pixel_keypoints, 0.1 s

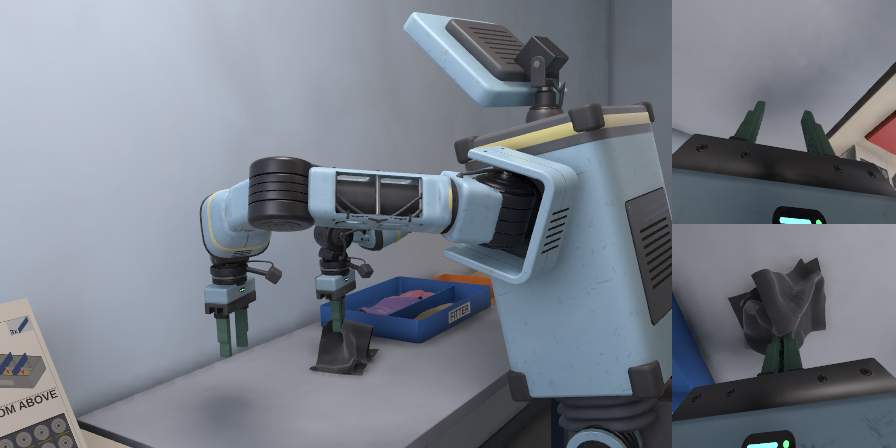R 6 228 1614, 6 99 14, -43 15 -89, 3. L -190 225 1338, 4 99 14, -36 15 -92, 51. Base. Camera 534, -5 -99 -14

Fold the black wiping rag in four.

R499564499504640501499645497 L394585500 B500500500
